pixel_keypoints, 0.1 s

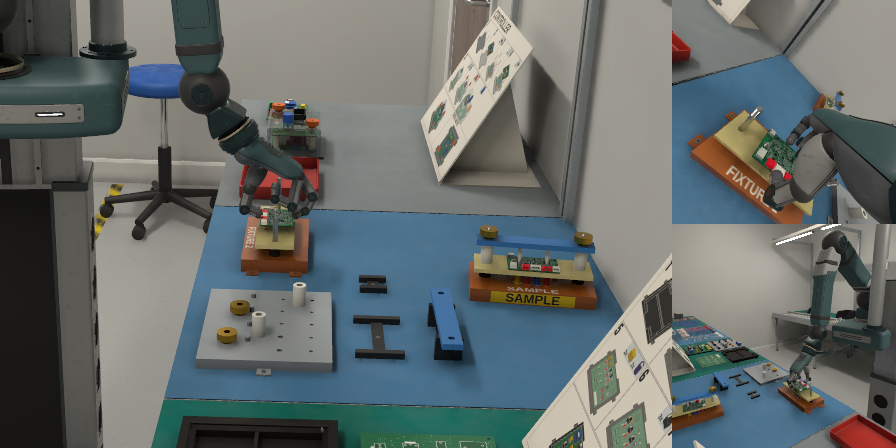R -92 -7 1748, -5 94 35, 100 4 3, 28, tips 15 17 108, 16 77 109, 7 45 63. Base. Camera 679, 4 -93 -36

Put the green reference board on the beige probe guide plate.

R443384500430493501451494500t500507498i501492498m500500500 B500500500
